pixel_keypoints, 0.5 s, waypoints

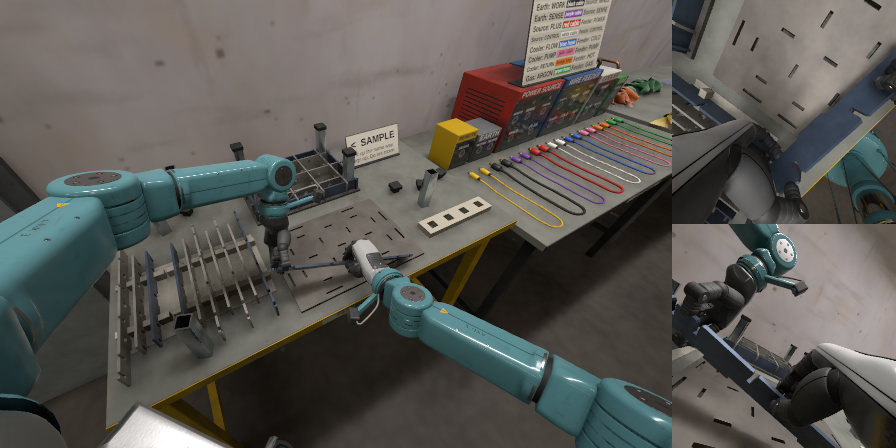R 29 89 668, -35 23 91, -13 -97 20, 0, tips 15 39 124, 20 53 126, 4 54 125. L -118 112 618, 15 96 -25, 35 -29 -89, 20, tips 18 -23 106, 19 -71 107, 6 -45 62. Base. Head 20 44. Camera 607, 0 -72 -70

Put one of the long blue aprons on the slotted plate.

R535544499t502520492i499486494m501493497 L441497499447572495444576504t499504500i500497500m500500500 B500500500 E501500
